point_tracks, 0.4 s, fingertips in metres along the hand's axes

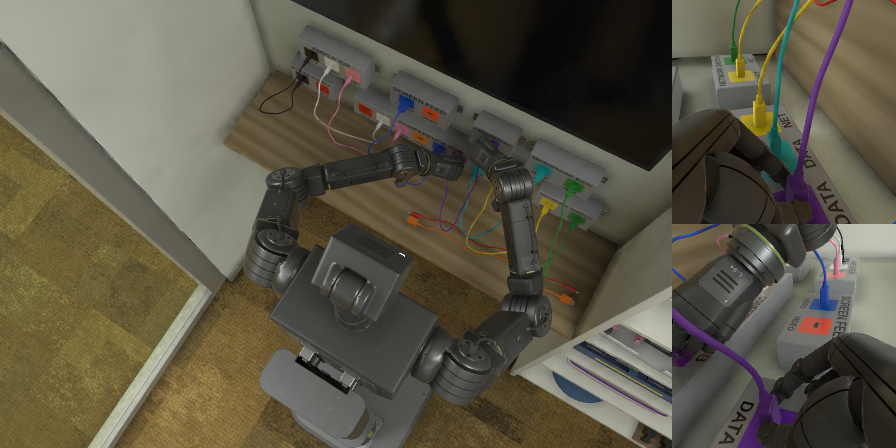R 366 -180 1481, 43 -34 84, -84 -48 23, 4, tips 14 29 104, 19 52 106, 5 38 52, -8 36 47, -18 36 43. L 320 -159 1637, 44 -36 83, -84 -48 24, 5, tips 14 -27 104, 13 -50 106, 5 -38 53, -9 -36 47, -18 -35 42. Base. Camera 2504, -7 -34 -94
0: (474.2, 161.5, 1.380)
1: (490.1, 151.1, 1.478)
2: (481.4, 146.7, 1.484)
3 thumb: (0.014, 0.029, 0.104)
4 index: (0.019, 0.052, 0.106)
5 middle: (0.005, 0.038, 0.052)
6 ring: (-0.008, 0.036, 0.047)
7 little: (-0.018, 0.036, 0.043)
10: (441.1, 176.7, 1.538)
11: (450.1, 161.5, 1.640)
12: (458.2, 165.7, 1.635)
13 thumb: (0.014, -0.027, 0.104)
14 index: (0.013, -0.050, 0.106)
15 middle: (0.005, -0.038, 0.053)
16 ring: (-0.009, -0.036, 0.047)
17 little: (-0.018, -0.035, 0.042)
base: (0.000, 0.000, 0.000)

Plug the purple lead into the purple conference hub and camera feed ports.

0: (475.4, 160.4, 1.383)
1: (490.3, 149.5, 1.481)
2: (482.8, 146.0, 1.486)
3 thumb: (0.017, 0.058, 0.089)
4 index: (0.019, 0.023, 0.090)
6 ring: (-0.009, 0.036, 0.047)
7 little: (-0.018, 0.035, 0.043)
10: (441.0, 174.6, 1.541)
11: (451.1, 160.0, 1.642)
12: (457.6, 163.6, 1.637)
13 thumb: (0.016, -0.058, 0.090)
14 index: (0.020, -0.018, 0.089)
16 ring: (-0.009, -0.036, 0.046)
17 little: (-0.018, -0.035, 0.043)
